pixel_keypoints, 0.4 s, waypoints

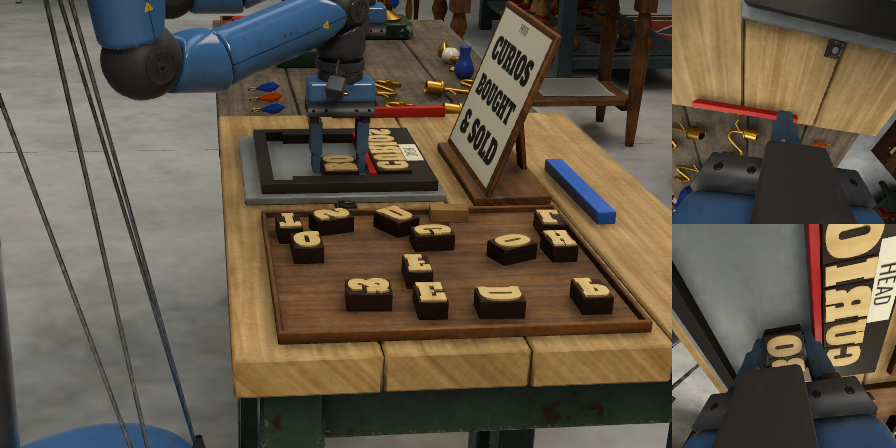R 3 -91 1622, -2 93 36, 99 -2 11, 54. L 32 -250 1898, -2 93 36, -99 2 -11, 0. Base. Camera 536, 2 -93 -36

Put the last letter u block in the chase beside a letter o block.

R505256489478379490529379489 L519173500 B500500500
